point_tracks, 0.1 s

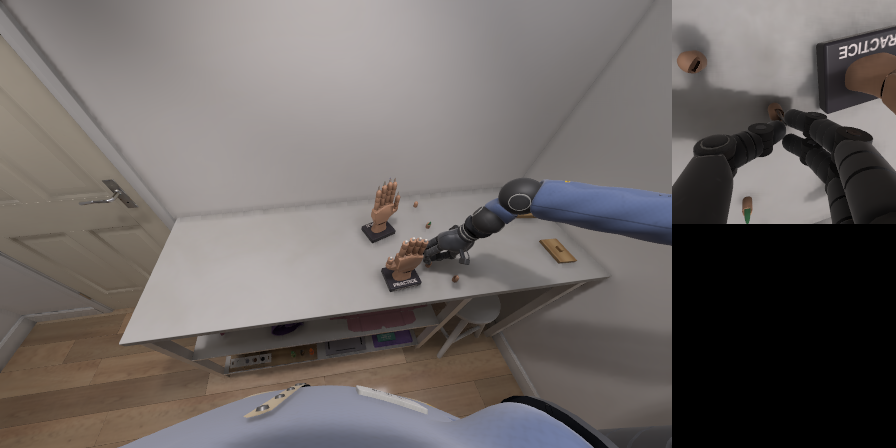R 354 123 832, -24 51 82, -97 -18 -17, 0, tips 0 -9 176, 15 9 178, -15 9 178. Base. Camera 1609, -1 -67 -75
0: (452.1, 241.8, 0.733)
1: (432.8, 256.5, 0.834)
2: (427.9, 255.7, 0.830)
3: (0.000, -0.009, 0.176)
4: (0.015, 0.009, 0.178)
5: (-0.015, 0.009, 0.178)
base: (0.000, 0.000, 0.000)

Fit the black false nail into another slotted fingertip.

0: (452.1, 241.9, 0.733)
1: (433.4, 256.7, 0.835)
2: (427.2, 255.6, 0.830)
3: (0.000, -0.015, 0.176)
4: (0.015, 0.014, 0.178)
5: (-0.015, 0.014, 0.178)
